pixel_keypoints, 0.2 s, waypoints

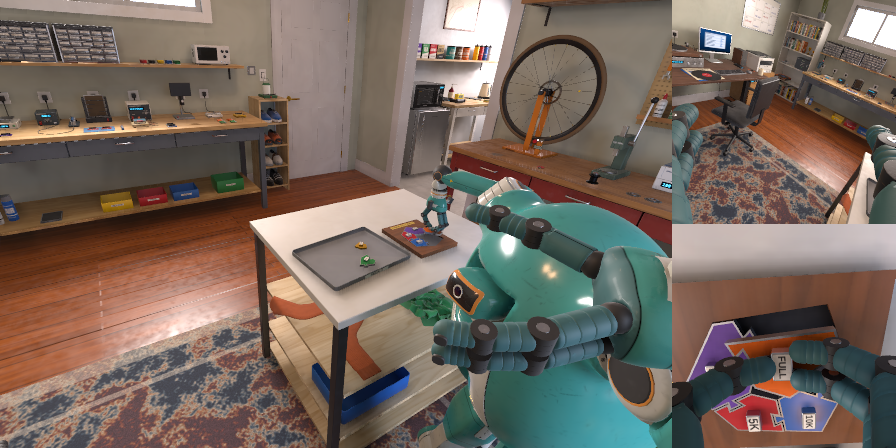R 391 22 1416, -4 89 45, 53 40 -75, 9, tips 0 -14 129, 12 12 130, -12 12 130. L 109 35 280, -91 -17 39, 41 -60 69, 126, tips 0 75 145, 12 -74 147, -12 -74 147. Base. Camera 693, 5 -89 -45

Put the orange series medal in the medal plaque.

R601468505595507502598510508t500517488i500485491m500485491 L821621500
